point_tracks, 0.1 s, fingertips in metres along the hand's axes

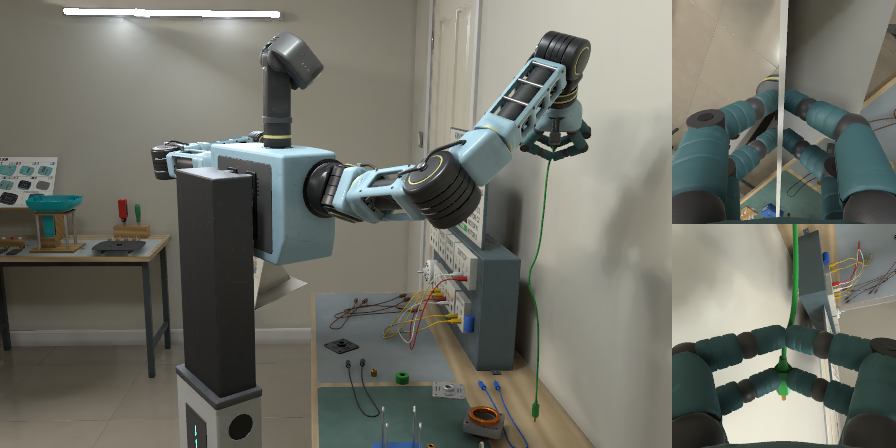R 409 -130 1128, 20 64 74, -94 -7 32, 0, tips 19 -5 110, 19 7 109, -19 9 109, -19 -10 109. L -284 -40 1881, -21 98 5, 78 13 62, 0, tips 19 4 129, 19 -9 129, -19 -9 130, -19 3 129. Base. Camera 713, 1 -98 -21
0: (556.7, 103.8, 1.040)
1: (557.8, 154.4, 1.125)
2: (546.5, 154.0, 1.131)
3 thumb: (0.019, -0.005, 0.110)
4 index: (0.019, 0.007, 0.109)
5 middle: (-0.019, 0.009, 0.109)
6 ring: (-0.019, -0.010, 0.109)
10: (252.5, 172.7, 1.875)
11: (247.5, 210.6, 1.887)
12: (242.0, 209.7, 1.875)
13 thumb: (0.019, 0.004, 0.129)
14 index: (0.019, -0.009, 0.129)
15 middle: (-0.019, -0.009, 0.130)
16 ring: (-0.019, 0.003, 0.129)
base: (0.000, 0.000, 0.000)

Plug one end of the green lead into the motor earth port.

0: (530.0, 101.2, 1.062)
1: (540.7, 153.4, 1.135)
2: (529.9, 152.8, 1.146)
3 thumb: (0.019, 0.002, 0.104)
4 index: (0.019, -0.003, 0.102)
5 middle: (-0.019, 0.001, 0.103)
6 ring: (-0.019, -0.002, 0.103)
10: (252.4, 172.5, 1.874)
11: (247.4, 210.4, 1.887)
12: (241.9, 209.4, 1.874)
13 thumb: (0.019, -0.014, 0.118)
14 index: (0.020, 0.023, 0.105)
15 middle: (-0.018, 0.029, 0.097)
16 ring: (-0.019, -0.031, 0.101)
